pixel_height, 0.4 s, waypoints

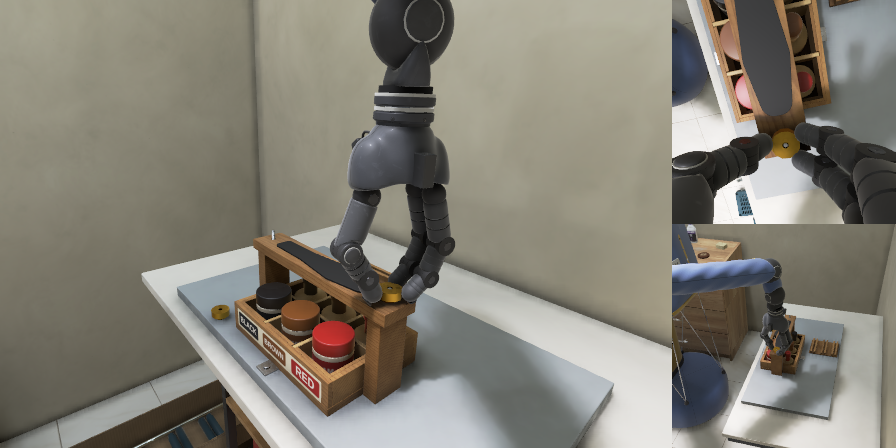R 67 198 393, 0 100 1, 91 0 42, 20, tips 0 -23 177, 15 20 178, -15 19 178. Base. Camera 376, 1 31 95, 100 -3 0

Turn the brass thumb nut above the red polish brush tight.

R390279180500472500509t500496500i500504500m500505500 B500500500
